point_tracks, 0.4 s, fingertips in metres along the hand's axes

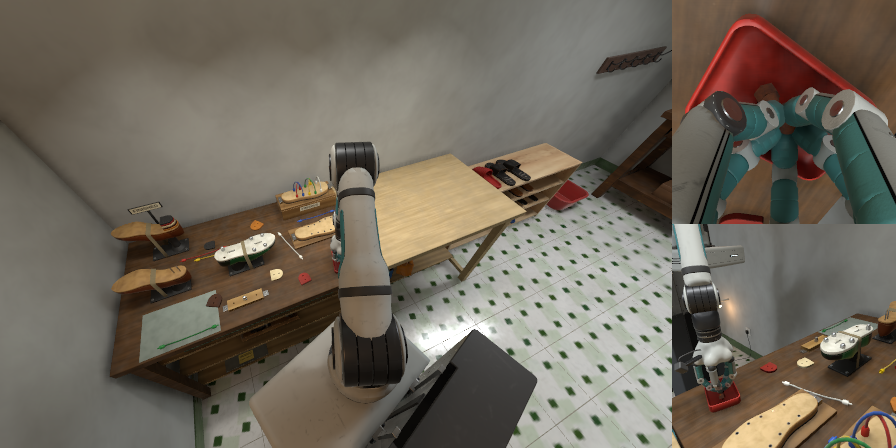R 27 150 1124, 0 66 75, -17 74 -65, 8, tips 0 -11 146, 12 -5 146, 8 11 146, -6 9 146, -9 -3 145. Base. Camera 978, 0 -66 -75
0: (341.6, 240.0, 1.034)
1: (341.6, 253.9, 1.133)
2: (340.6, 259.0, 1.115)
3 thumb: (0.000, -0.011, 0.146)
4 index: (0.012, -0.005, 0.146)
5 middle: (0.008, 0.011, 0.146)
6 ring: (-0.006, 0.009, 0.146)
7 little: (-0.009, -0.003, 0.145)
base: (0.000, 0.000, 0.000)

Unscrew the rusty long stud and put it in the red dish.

0: (341.7, 240.5, 1.036)
1: (341.7, 253.9, 1.136)
2: (340.6, 259.7, 1.116)
3 thumb: (0.000, -0.013, 0.146)
4 index: (0.013, -0.005, 0.146)
5 middle: (0.009, 0.012, 0.146)
6 ring: (-0.008, 0.011, 0.146)
7 little: (-0.010, -0.003, 0.145)
